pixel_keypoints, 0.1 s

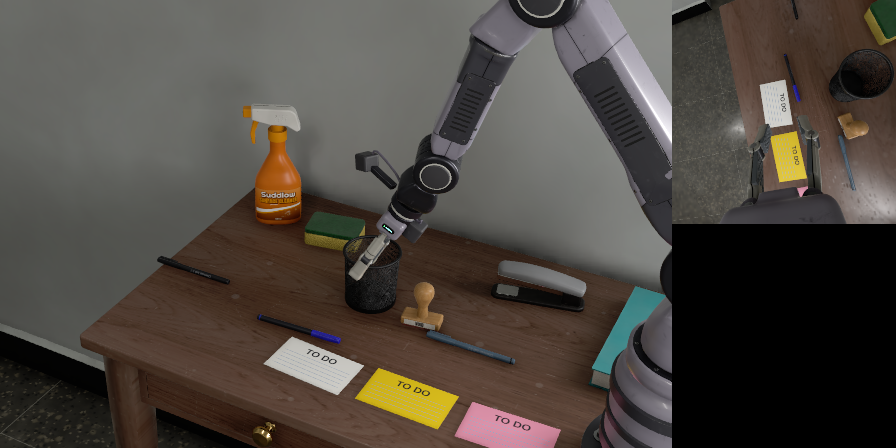R 42 51 1403, -43 64 63, 45 -45 77, 35. Camera 972, 2 -85 -53

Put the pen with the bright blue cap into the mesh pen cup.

R575507545521594541535570538
